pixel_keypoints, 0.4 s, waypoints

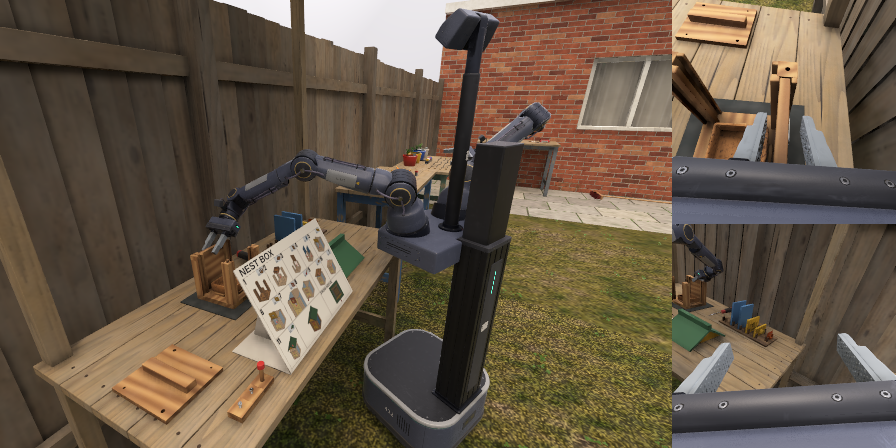R 565 -335 1572, -100 6 4, -1 -65 76, 110. L -444 90 1118, -31 84 -45, -92 -14 37, 35. Base. Camera 641, 0 -94 -35

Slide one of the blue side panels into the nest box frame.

R636396500615408500608389500 L390489497370530495380533498 B500500500
